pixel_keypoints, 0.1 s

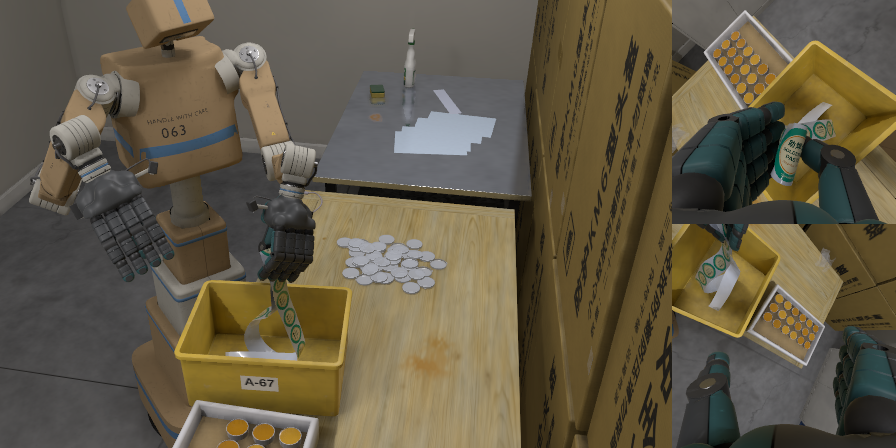R -395 61 1422, 45 87 21, 30 8 -95, 156, tips 0 -96 181, 43 93 184, 14 93 184, -14 93 184, -43 93 184. L -144 110 1659, -20 98 6, -64 -18 75, 0, tips 0 11 179, 43 -9 183, 14 -9 183, -14 -9 183, -43 -9 183. Camera 1301, -1 -85 -53

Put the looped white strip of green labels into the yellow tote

R278466500307535500310550500i500500500m500500500r500500500l500500500 L450518509438589512443592512t500483491i500507497m500507497r500507497l500507497
